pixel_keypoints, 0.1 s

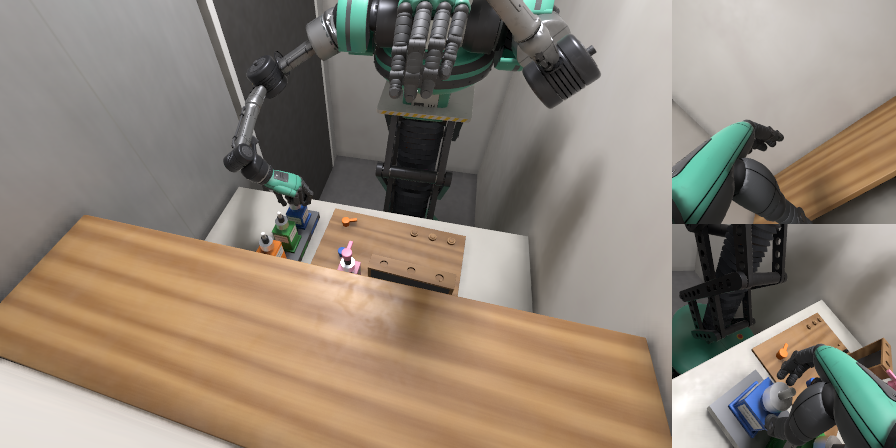R -124 -67 997, 8 61 79, 100 -9 -3, 46, tips 15 16 124, 24 77 125, 6 77 125, -10 40 66, -22 39 59. L 88 -171 419, -7 91 40, 28 -36 89, 96, tips 15 12 123, 21 -106 124, 4 -106 125, -13 -107 122, -28 -104 102. Base. Camera 855, -8 -62 -78

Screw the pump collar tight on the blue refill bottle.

R450421501448467500467463501t500502500i500498500m500499500r500500500l500500499 L585131501t500500500
